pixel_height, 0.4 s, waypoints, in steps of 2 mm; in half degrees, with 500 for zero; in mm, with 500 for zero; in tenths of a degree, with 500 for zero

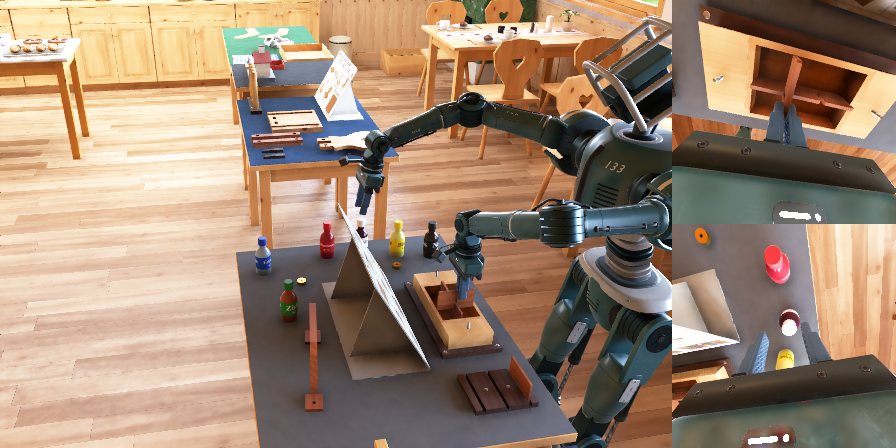R 86 889 1764, -20 98 -5, -21 1 98, 46. L 339 961 1410, 0 100 0, -20 0 98, 4. Base. Camera 1904, 1 47 88, 100 -1 0

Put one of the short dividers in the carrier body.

L460295467500500500496
